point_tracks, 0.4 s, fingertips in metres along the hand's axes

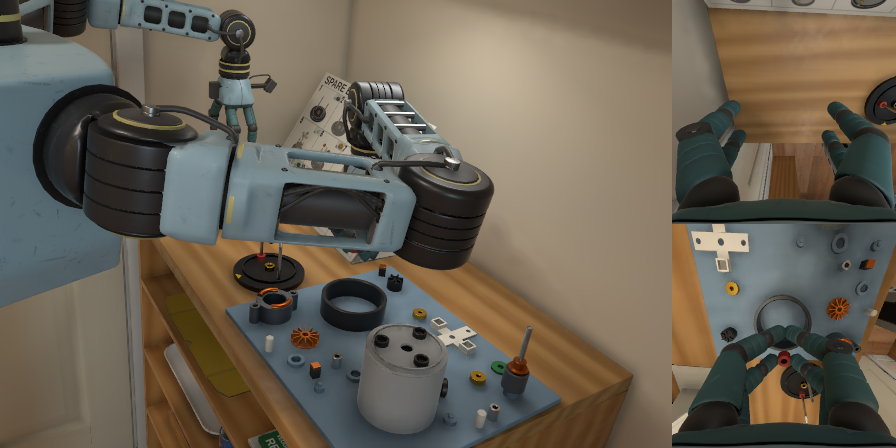R 40 35 942, -7 92 39, -80 18 -57, 0, tips 19 -5 130, 19 8 130, -19 14 131, -19 -14 131. L -213 -169 1244, -10 89 43, 52 42 -74, 91, tips 18 53 131, 19 -54 131, -19 -53 131, -19 53 131. Base. Camera 577, 10 -89 -44
0: (368.0, 172.2, 0.895)
1: (366.1, 244.5, 0.948)
2: (356.0, 247.2, 0.937)
3 thumb: (0.019, -0.005, 0.130)
4 index: (0.019, 0.008, 0.130)
5 middle: (-0.019, 0.014, 0.131)
6 ring: (-0.019, -0.014, 0.131)
10: (232.8, 81.8, 1.192)
11: (241.9, 149.3, 1.202)
12: (220.8, 131.9, 1.285)
13 thumb: (0.018, 0.053, 0.131)
14 index: (0.019, -0.054, 0.131)
15 middle: (-0.019, -0.053, 0.131)
16 ring: (-0.019, 0.053, 0.131)
base: (0.000, 0.000, 0.000)

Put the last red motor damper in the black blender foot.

0: (303.6, 158.5, 0.944)
1: (305.1, 228.0, 0.997)
2: (294.3, 230.0, 0.987)
3 thumb: (0.019, -0.003, 0.129)
4 index: (0.019, 0.005, 0.129)
5 middle: (-0.019, 0.009, 0.129)
6 ring: (-0.019, -0.009, 0.129)
10: (232.7, 81.9, 1.192)
11: (241.8, 149.3, 1.203)
12: (220.6, 131.9, 1.286)
15 middle: (-0.019, -0.053, 0.132)
16 ring: (-0.019, 0.053, 0.132)
